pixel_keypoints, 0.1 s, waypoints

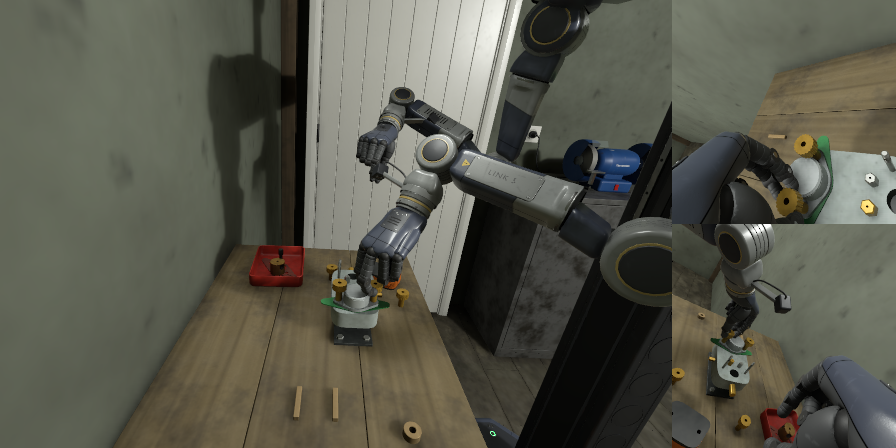R 97 -115 799, -20 97 12, -43 2 -90, 10, tips 15 29 125, 15 65 125, 6 43 74, -10 40 66, -21 39 59. L 69 104 572, -6 92 39, 73 -23 65, 17, tips 15 -31 124, 24 -63 126, 6 -63 125, -10 -40 63, -21 -39 57. Base. Camera 430, 6 -92 -39

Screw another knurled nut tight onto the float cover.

R549355500540429504535427496t500499500i499500501m500500500r500500500l500499499 L546492500544586484532588515t501486496i498509497m500504498r500500498l501499498 B500500500
